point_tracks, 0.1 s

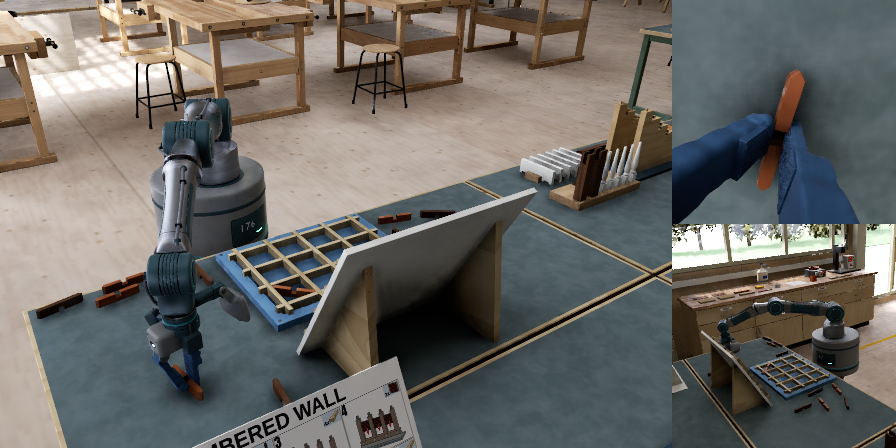R -286 307 1167, 1 88 48, 73 -34 60, 11. Base. Camera 825, 0 -88 -47
0: (181.2, 330.6, 1.110)
1: (182.7, 382.9, 1.158)
2: (196.5, 375.2, 1.177)
base: (0.000, 0.000, 0.000)

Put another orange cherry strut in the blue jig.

0: (180.8, 328.2, 1.107)
1: (184.7, 379.4, 1.158)
2: (193.7, 374.4, 1.170)
